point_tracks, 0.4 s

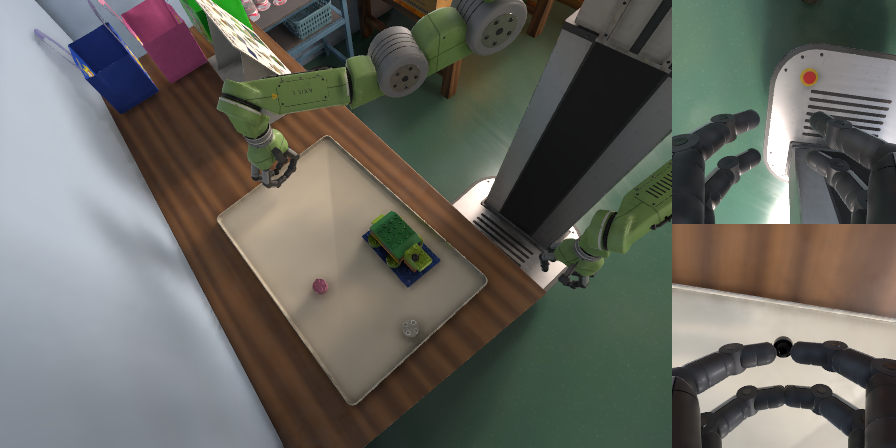R -139 -123 880, 16 43 89, 65 -72 23, 10, tips 19 -13 131, 18 13 131, -18 6 129, -18 -6 129. L 589 122 907, 17 43 89, -70 -58 41, 40, tips 18 28 146, 18 -28 146, -18 -28 146, -18 28 146. Base. Camera 1516, -17 -43 -89
0: (264.4, 145.1, 0.773)
1: (276.4, 178.8, 0.876)
2: (284.3, 170.8, 0.883)
3: (0.019, -0.013, 0.131)
4: (0.018, 0.013, 0.131)
5: (-0.018, 0.006, 0.129)
6: (-0.018, -0.006, 0.129)
10: (580.3, 253.4, 0.800)
11: (548.2, 262.1, 0.919)
12: (570.3, 276.5, 0.895)
13: (0.018, 0.028, 0.146)
14: (0.018, -0.028, 0.146)
15: (-0.018, -0.028, 0.146)
16: (-0.018, 0.028, 0.146)
base: (0.000, 0.000, 0.000)

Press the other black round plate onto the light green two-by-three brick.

0: (282.0, 162.1, 0.683)
1: (295.9, 196.2, 0.787)
2: (299.6, 188.9, 0.793)
3: (0.019, -0.006, 0.127)
4: (0.018, 0.001, 0.124)
5: (-0.018, -0.002, 0.125)
6: (-0.018, 0.001, 0.125)
10: (580.5, 253.6, 0.800)
11: (548.3, 262.2, 0.919)
12: (570.5, 276.7, 0.894)
